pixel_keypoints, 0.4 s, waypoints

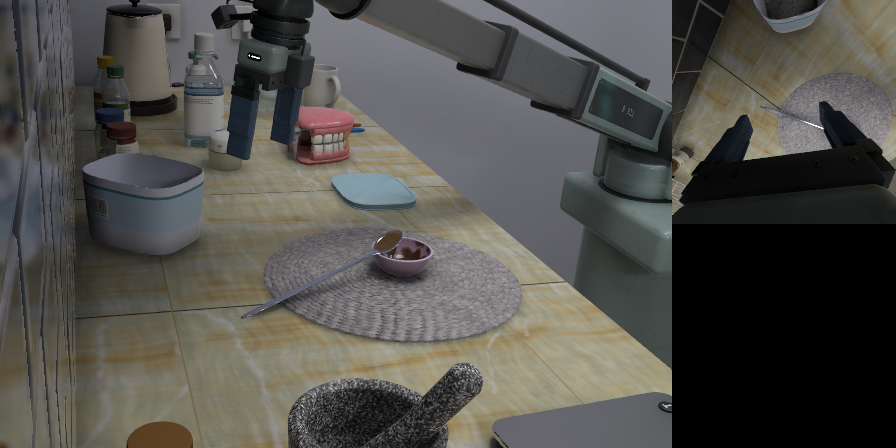R -92 -104 1030, -18 92 36, 43 -25 87, 94. Camera 1397, 6 -93 -37

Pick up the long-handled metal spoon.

R447260482391407491467404468
